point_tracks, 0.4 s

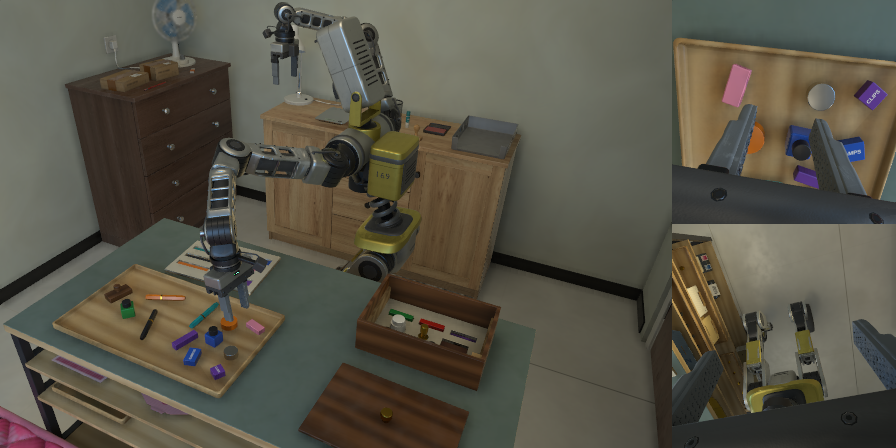R -176 -511 1820, -4 86 51, 44 -45 78, 110. L -232 200 1228, 8 89 45, -52 42 -74, 46. Base. Camera 1747, 4 -86 -51
0: (283.9, 40.1, 1.759)
1: (274.5, 80.3, 1.770)
2: (293.8, 71.7, 1.871)
10: (226.7, 264.5, 1.174)
11: (226.2, 316.1, 1.203)
12: (244.8, 300.9, 1.252)
base: (0.000, 0.000, 0.000)

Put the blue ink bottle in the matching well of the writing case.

0: (283.9, 40.0, 1.759)
1: (274.5, 80.3, 1.769)
2: (293.8, 71.7, 1.871)
10: (201.3, 275.9, 1.186)
11: (201.5, 326.7, 1.216)
12: (220.9, 311.2, 1.264)
